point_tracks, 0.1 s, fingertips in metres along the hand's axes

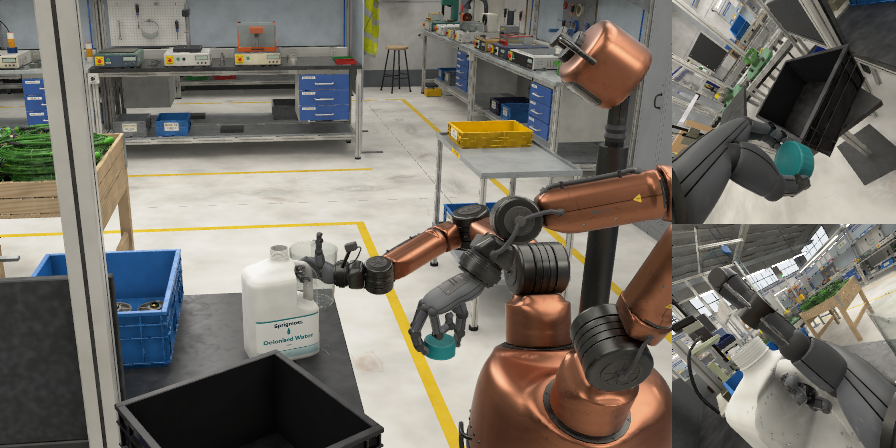R -116 112 1770, -88 19 -43, -47 -30 83, 7, tips 103 3 28, 22 24 63, 4 23 66, -14 26 51. L 154 178 1133, 1 94 33, 96 -10 27, 40, tips 13 -12 104, 20 -64 105, 5 -65 105, -8 -36 47. Camera 897, 0 -94 -33
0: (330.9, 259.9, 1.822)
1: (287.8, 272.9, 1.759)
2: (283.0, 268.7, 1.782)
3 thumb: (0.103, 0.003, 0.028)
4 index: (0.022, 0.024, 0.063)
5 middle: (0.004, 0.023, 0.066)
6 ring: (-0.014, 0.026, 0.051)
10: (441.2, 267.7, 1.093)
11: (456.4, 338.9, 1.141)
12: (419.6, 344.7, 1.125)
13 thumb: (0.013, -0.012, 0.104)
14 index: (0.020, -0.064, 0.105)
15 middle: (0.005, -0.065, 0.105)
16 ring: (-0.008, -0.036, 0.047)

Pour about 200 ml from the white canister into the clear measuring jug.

0: (331.8, 269.7, 1.830)
1: (288.8, 282.3, 1.767)
2: (284.1, 278.4, 1.790)
4 index: (0.023, 0.023, 0.061)
5 middle: (0.003, 0.022, 0.064)
6 ring: (-0.015, 0.029, 0.048)
10: (440.1, 267.4, 1.094)
11: (450.9, 339.3, 1.140)
12: (423.3, 343.7, 1.128)
13 thumb: (0.015, -0.046, 0.094)
14 index: (0.018, -0.047, 0.101)
15 middle: (0.004, -0.048, 0.100)
